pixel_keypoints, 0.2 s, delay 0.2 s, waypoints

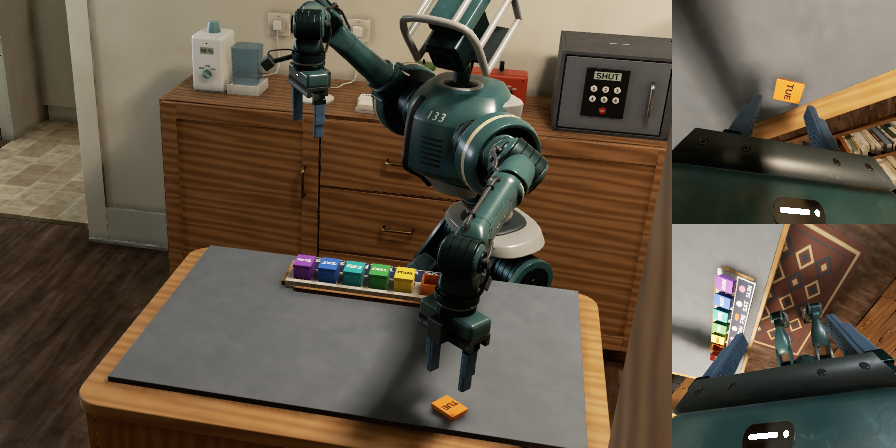R -60 -213 1880, -3 90 43, -39 -40 83, 110. L 181 239 1426, -4 91 42, 64 35 -69, 60. Base. Camera 905, 3 -90 -43

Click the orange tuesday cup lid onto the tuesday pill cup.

R472266500 L619655509 B500500500
